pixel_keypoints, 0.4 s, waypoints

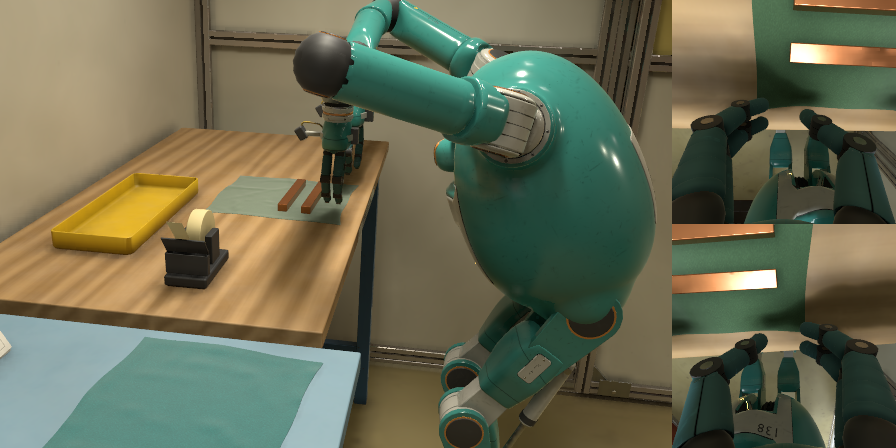R 32 -134 1597, -4 93 35, 19 -34 92, 34, tips 0 -27 145, 12 25 146, -12 25 146. L -1 -65 1424, -3 93 36, 19 -35 92, 33, tips 0 26 146, 12 -24 146, -12 -25 147. Base. Camera 1364, 3 -93 -36

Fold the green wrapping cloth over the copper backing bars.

R515360506510443504515431508t500500500i500500500m500500500 L500392510501471511496485508t500500500i500500500m500500501 B500500500
